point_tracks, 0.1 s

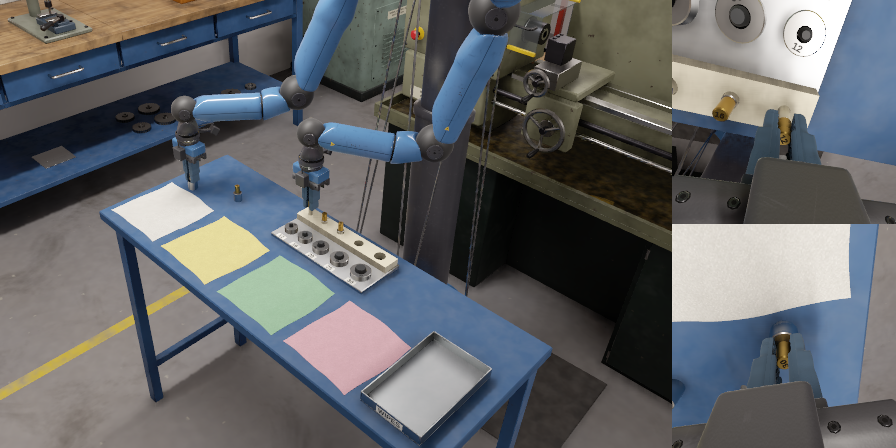R -432 -143 2025, -3 80 59, -76 -41 51, 13. L -70 -57 1879, -3 80 59, -75 -41 52, 13. Base. Camera 1141, 3 -80 -59
0: (187.4, 140.6, 1.954)
1: (195.0, 177.6, 2.016)
2: (187.8, 173.5, 2.033)
10: (310.1, 165.8, 1.808)
11: (305.7, 200.3, 1.888)
12: (314.2, 204.8, 1.871)
base: (0.000, 0.000, 0.000)

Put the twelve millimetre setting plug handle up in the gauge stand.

0: (187.3, 140.9, 1.954)
1: (193.4, 177.1, 2.020)
2: (189.1, 174.6, 2.030)
10: (310.1, 168.5, 1.813)
11: (307.4, 203.6, 1.889)
12: (312.6, 206.4, 1.879)
